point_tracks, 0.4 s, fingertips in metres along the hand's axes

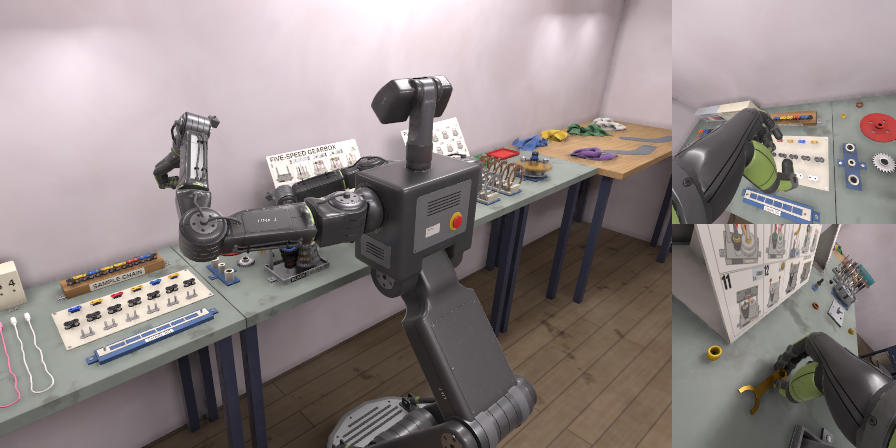R -101 55 1675, 0 91 42, 68 -31 66, 10, tips 14 33 124, 25 58 126, 6 58 125, -10 40 62, -21 40 56. L -411 -87 1262, 7 82 57, 94 14 -32, 20, tips 17 -22 106, 17 -71 108, 6 -44 74, -10 -40 66, -22 -39 60. Base. Camera 769, -1 -91 -42
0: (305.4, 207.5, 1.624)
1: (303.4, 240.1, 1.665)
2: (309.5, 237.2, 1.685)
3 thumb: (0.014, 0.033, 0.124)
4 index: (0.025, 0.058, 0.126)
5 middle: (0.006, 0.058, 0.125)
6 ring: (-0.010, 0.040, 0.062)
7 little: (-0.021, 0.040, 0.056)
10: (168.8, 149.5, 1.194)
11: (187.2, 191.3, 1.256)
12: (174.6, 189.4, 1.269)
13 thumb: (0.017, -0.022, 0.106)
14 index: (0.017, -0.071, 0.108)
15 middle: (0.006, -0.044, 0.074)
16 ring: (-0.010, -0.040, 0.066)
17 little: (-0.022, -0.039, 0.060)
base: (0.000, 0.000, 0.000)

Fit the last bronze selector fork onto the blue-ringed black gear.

0: (305.5, 205.9, 1.621)
1: (304.5, 238.1, 1.666)
2: (308.6, 236.2, 1.679)
3 thumb: (0.016, 0.044, 0.121)
4 index: (0.022, 0.051, 0.123)
5 middle: (0.006, 0.053, 0.123)
6 ring: (-0.010, 0.041, 0.057)
7 little: (-0.021, 0.041, 0.052)
10: (168.8, 149.5, 1.194)
11: (187.1, 191.3, 1.256)
12: (174.5, 189.5, 1.269)
14 index: (0.017, -0.072, 0.108)
16 ring: (-0.010, -0.040, 0.065)
17 little: (-0.021, -0.039, 0.060)
